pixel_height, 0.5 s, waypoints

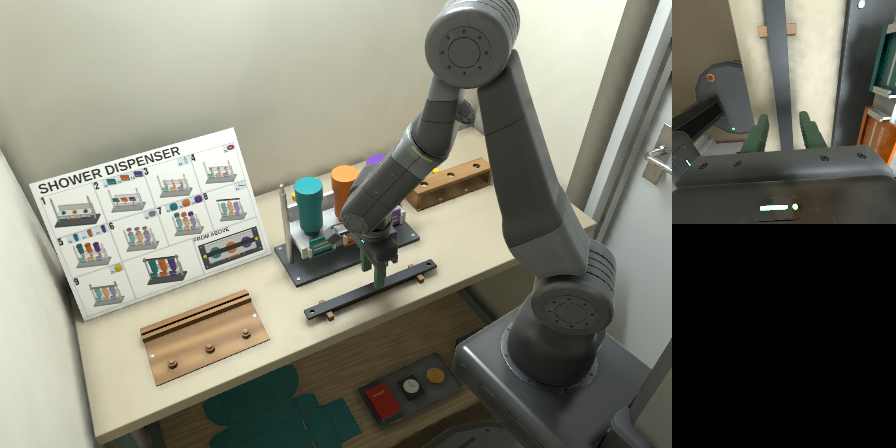R 50 843 775, 0 100 0, -45 0 89, 42. Base. Camera 907, -2 67 74, 100 3 0

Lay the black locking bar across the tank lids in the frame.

R371284027500500500500 B500500500
